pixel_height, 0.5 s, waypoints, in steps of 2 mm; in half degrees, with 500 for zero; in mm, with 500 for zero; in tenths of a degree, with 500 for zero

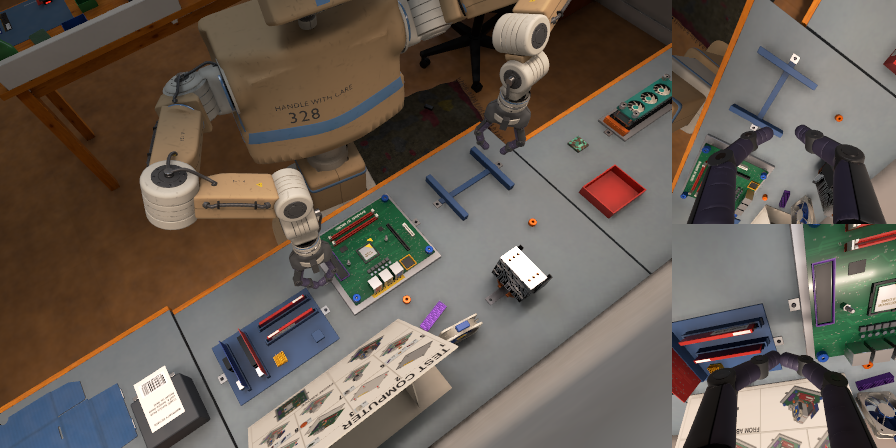R -119 971 362, 7 98 -19, 94 0 33, 0, tips 0 -11 142, 0 2 141. L 304 875 654, 0 100 0, 93 0 -38, 24, tips 0 21 146, 0 -20 146. Base. Camera 1866, -7 88 47, 100 8 0

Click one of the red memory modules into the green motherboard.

R302298446493569501522t500492503i500517506 L494146496i500501500 B500500500
